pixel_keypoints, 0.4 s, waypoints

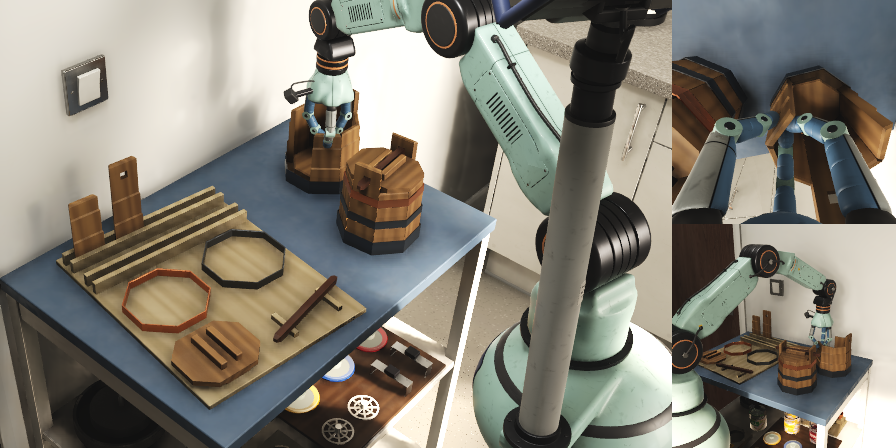R -18 -169 1783, -7 80 60, -9 -60 79, 4, tips 0 -14 146, 5 6 143, -6 6 143. Base. Camera 1079, 7 -79 -61

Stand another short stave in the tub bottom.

R494288500490376499489364501t500498500i502501500m498501500 B500500500
